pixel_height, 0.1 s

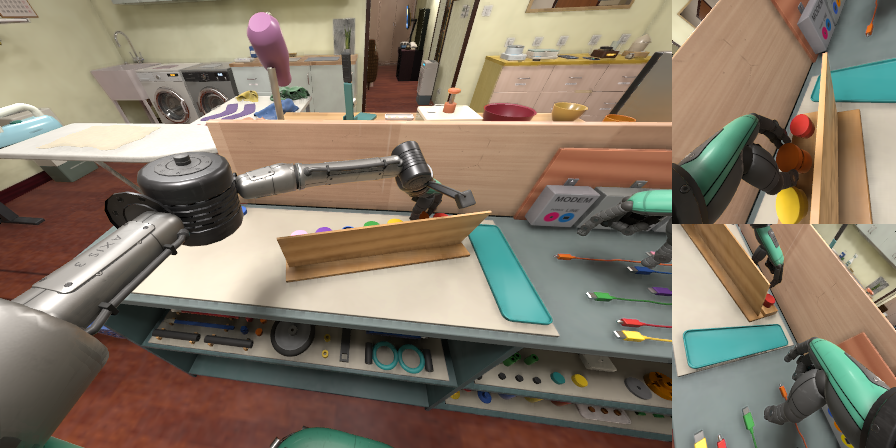R 506 326 277, 0 100 0, -54 -1 84, 52, tips 15 1 124, 15 93 126, 6 44 74, -10 40 66, -22 40 59. L 206 382 437, -2 99 12, -73 7 -68, 39, tips 15 -19 124, 24 -73 125, 7 -73 125, -10 -42 56, -22 -42 51. Base. Head 12 34. Camera 464, -2 68 73, 100 3 0

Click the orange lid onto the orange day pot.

R615244139500500500499t500500500m500500500r500500500l500500500 L421217077505500500485t502488498i498506499m500507498r500500500l500500500 B500500500
